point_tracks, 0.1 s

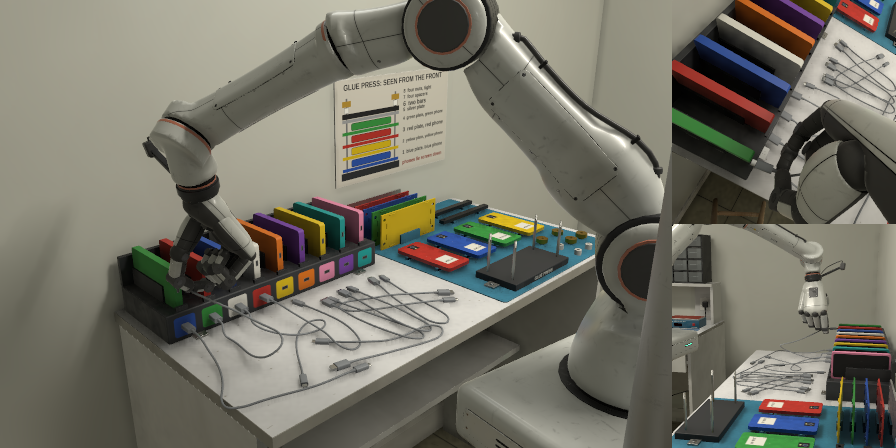R -246 119 1071, -41 90 15, 68 19 71, 0, tips 26 57 155, 29 73 158, 9 64 88, -14 61 79, -32 60 72. Base. Camera 572, -2 -94 -34
0: (216.9, 229.3, 1.053)
1: (184.8, 292.4, 1.064)
2: (194.8, 293.7, 1.078)
3: (0.026, 0.057, 0.155)
4: (0.029, 0.073, 0.158)
5: (0.009, 0.064, 0.088)
6: (-0.014, 0.061, 0.079)
7: (-0.032, 0.060, 0.072)
base: (0.000, 0.000, 0.000)

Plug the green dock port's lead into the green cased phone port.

0: (217.4, 229.5, 1.053)
1: (185.0, 292.3, 1.064)
2: (195.0, 293.7, 1.078)
3: (0.026, 0.071, 0.147)
4: (0.030, 0.058, 0.148)
5: (0.009, 0.064, 0.089)
7: (-0.031, 0.060, 0.071)
